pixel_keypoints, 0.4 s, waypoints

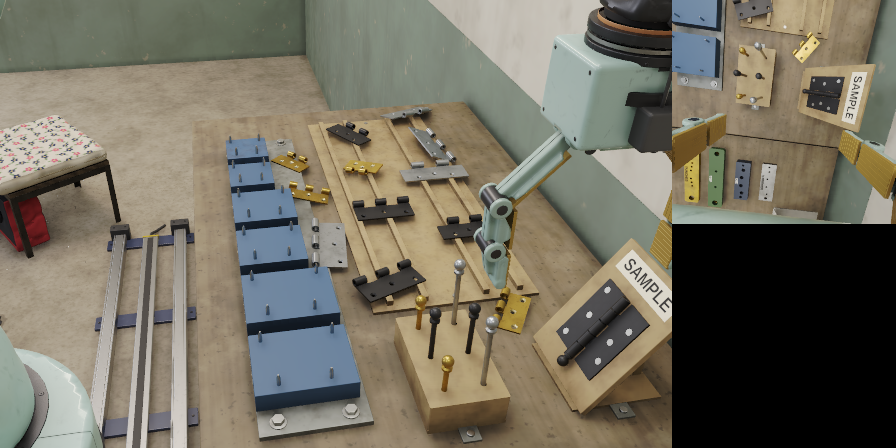R 255 48 706, -1 83 56, 98 -9 15, 176. Base. Camera 659, 1 -83 -56

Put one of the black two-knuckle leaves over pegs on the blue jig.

R758470534646626531818595530
